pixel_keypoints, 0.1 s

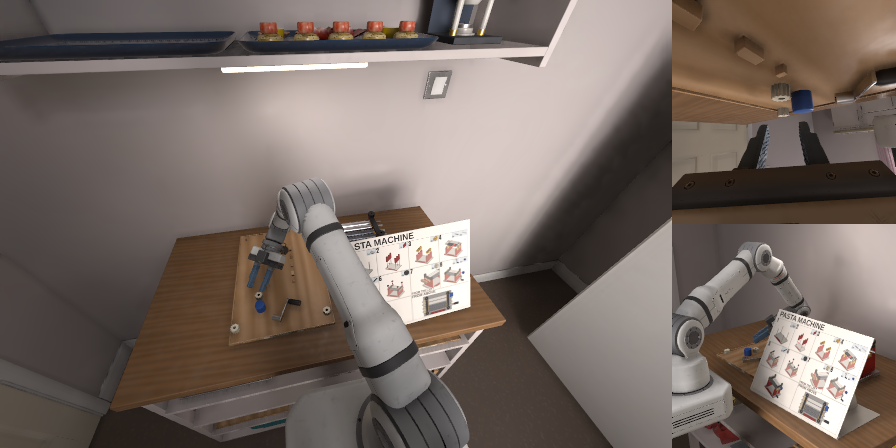R -259 203 790, -30 92 -24, 93 24 -27, 36. Base. Camera 1608, 0 -74 -67

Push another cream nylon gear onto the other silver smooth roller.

R435542509414590510428598510 B500500500
